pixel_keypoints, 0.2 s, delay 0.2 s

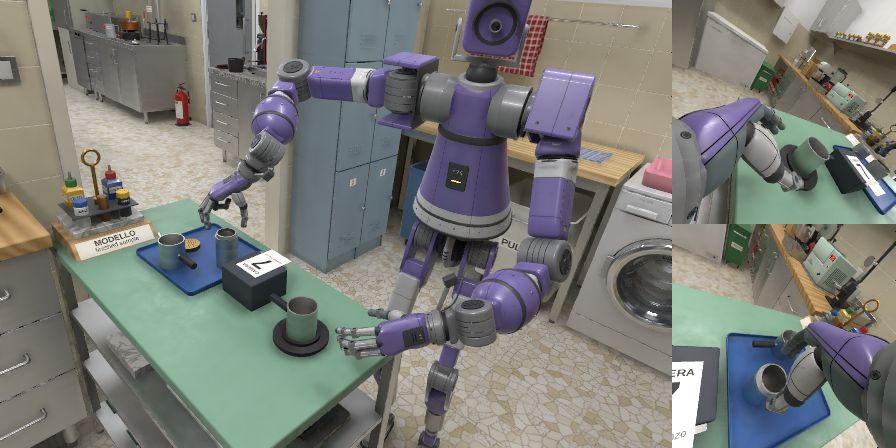R -285 -2 1134, -9 89 45, -97 2 -23, 73, tips 15 2 124, 24 90 125, 6 91 125, -10 40 66. L 44 196 867, -71 0 71, 68 -28 68, 80, tips 15 1 124, 21 -94 125, 4 -95 125, -12 -95 122. Base. Camera 1486, 8 -89 -45

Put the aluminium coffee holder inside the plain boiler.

R388455516410516515370518514t500500500i500501500m500501500r500500500 L571662500536631498505662502t500500500i500500500m500500500r500500500 B500500500
